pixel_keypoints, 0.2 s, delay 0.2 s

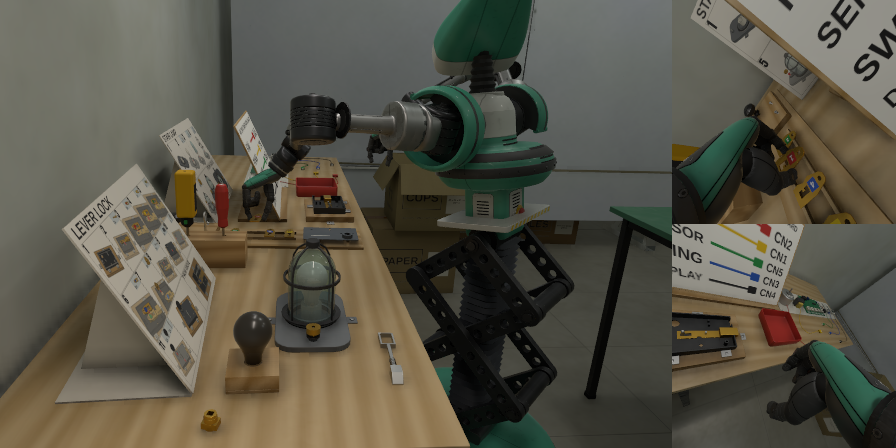R 147 -214 1740, -5 95 31, -76 -24 61, 34, tips 15 13 125, 15 80 126, 6 44 74, -10 40 66, -21 39 59. L -220 -23 1429, -5 99 10, 100 6 -7, 14, tips 15 -26 124, 15 -65 126, 7 -44 68, -10 -40 61, -21 -40 55. Base. Camera 488, 4 -95 -31

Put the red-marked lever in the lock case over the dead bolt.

R545351500550406498535402502t500500500i501501500m500500500r500500499l500500500 L432407509431471508425470511t501493499i501506499m500500499r500499499l500499499 B500500500
